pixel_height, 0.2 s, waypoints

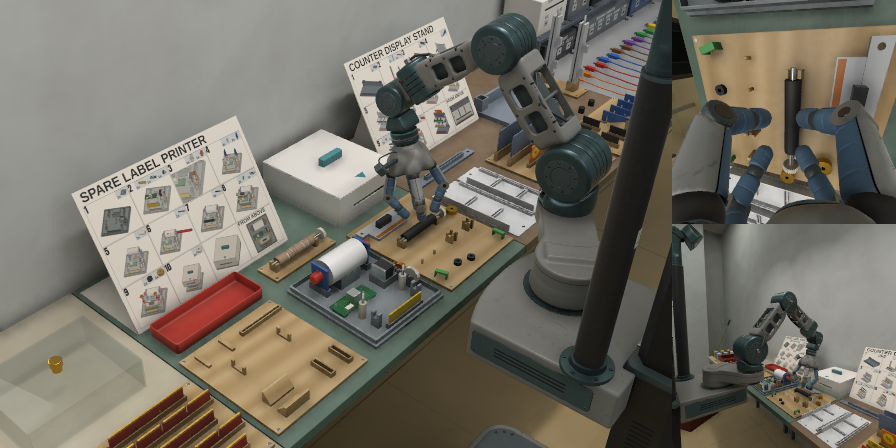R 201 1062 1570, 23 95 -20, -4 22 98, 45, tips 0 -32 157, 32 0 157, 0 32 158, -32 0 157. Base. Camera 1130, 1 58 82, 100 -2 0

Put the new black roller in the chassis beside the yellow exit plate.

R417214050493500492501t500500500i500500500m500500500r500500500 B500500500
